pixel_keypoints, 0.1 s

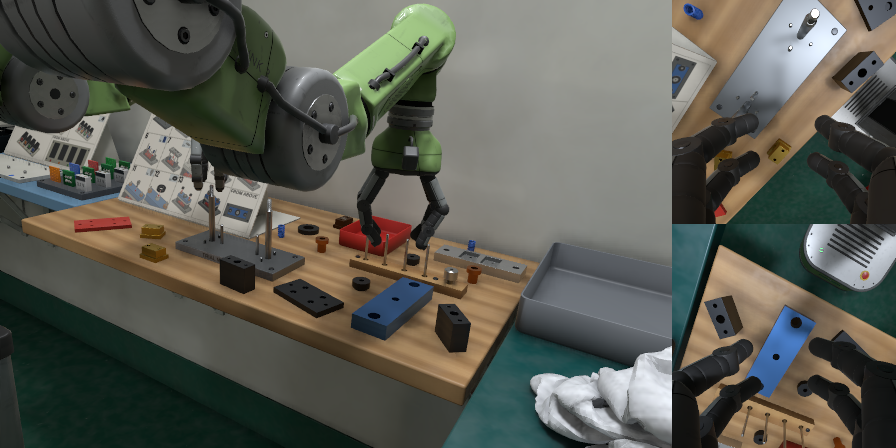R 86 13 726, -7 95 31, -100 -8 3, 46, tips 18 -33 147, 18 29 147, -18 29 147, -18 -29 147. L -223 -82 920, -7 94 32, 11 33 -94, 46, tips 18 33 147, 18 -29 147, -18 -29 147, -18 29 147. Base. Camera 388, 7 -95 -32

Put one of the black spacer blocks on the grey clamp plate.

R588399490598526494559523489t500503500i500499500m500499500r500501500 L379330492376437497381427486t500497500i500501500m500501500r500499500 B500500500
